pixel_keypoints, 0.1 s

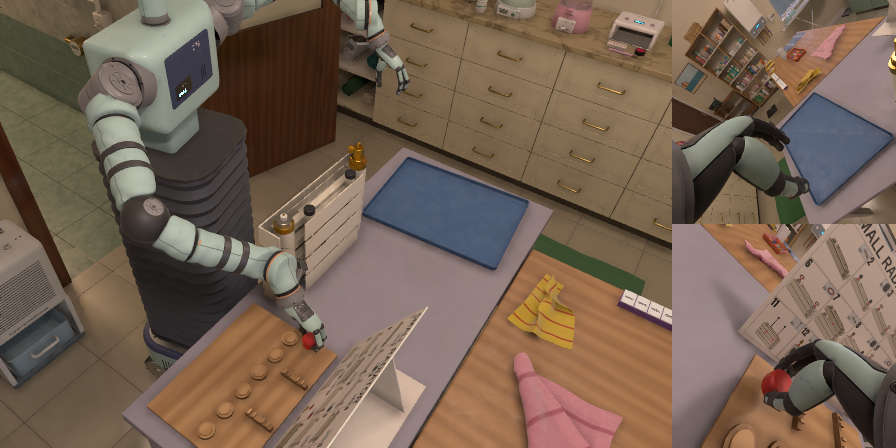R -59 264 1264, -4 73 69, 70 51 -50, 25, tips 14 21 104, 21 58 105, 4 59 105. L 151 -387 1555, -3 72 69, -86 -38 35, 50, tips 13 -9 105, 20 -71 106, 6 -71 106. Base. Camera 1968, 4 -72 -69

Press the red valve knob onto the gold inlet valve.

R475599471469644470479656477t503534485i497482494m500481492 L557234500540288501564301499t500500500i500500500m500500500 B500500500
